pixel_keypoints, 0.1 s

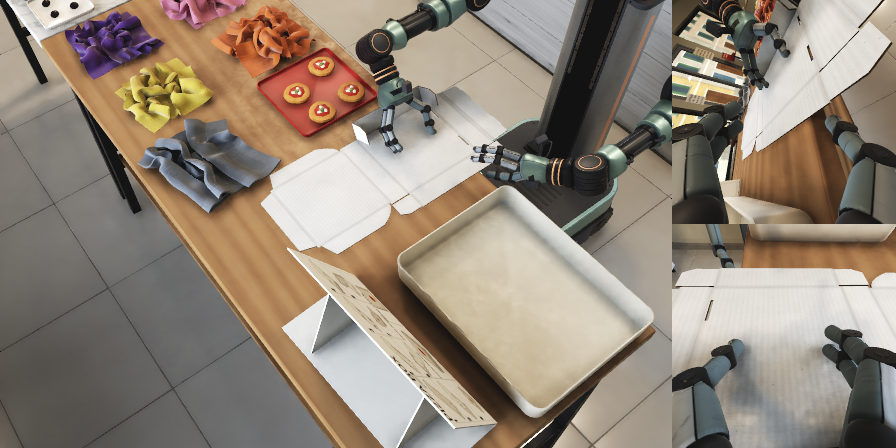R 187 -208 1727, 41 90 13, -83 43 -37, 89, tips 0 -54 145, 12 52 147, -12 52 147. L 345 -136 1651, -85 -14 51, 44 35 82, 93, tips 0 56 146, 12 -55 147, -12 -54 146. Base. Camera 2133, -3 -56 -82

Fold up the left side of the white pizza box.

R557308509594363511557390509t500501501i500500500m500504501 L698419500654428502640395498t500500500i500500500m500500500 B500500500
